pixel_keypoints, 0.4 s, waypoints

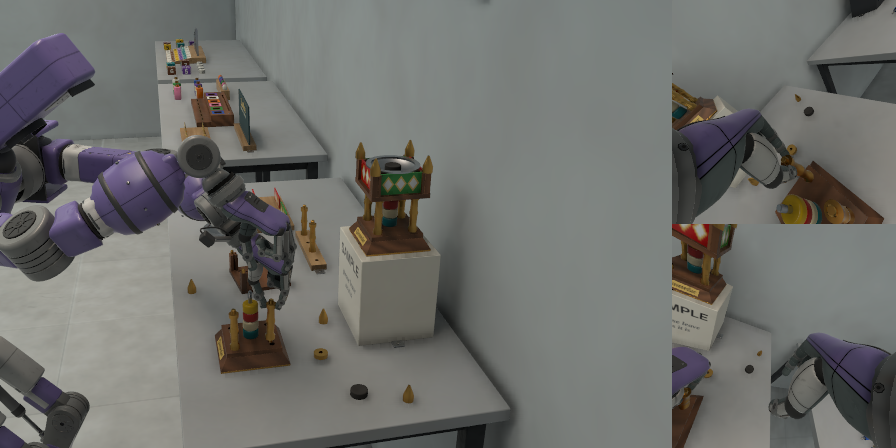R -115 69 1212, 0 91 41, 99 6 -14, 26, tips 15 19 125, 15 76 126, 6 44 75, -10 41 65. L -127 155 1398, -2 92 40, -99 -8 13, 6, tips 17 -32 124, 17 -60 126, 6 -45 62, -10 -43 56. Base. Camera 833, 2 -92 -40

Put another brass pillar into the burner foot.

R430462500418557500446560500t500500500i500500500m500500500r500500499 L432535501430616502441617502t501481493i503520493m500500500r500501501 B500500500
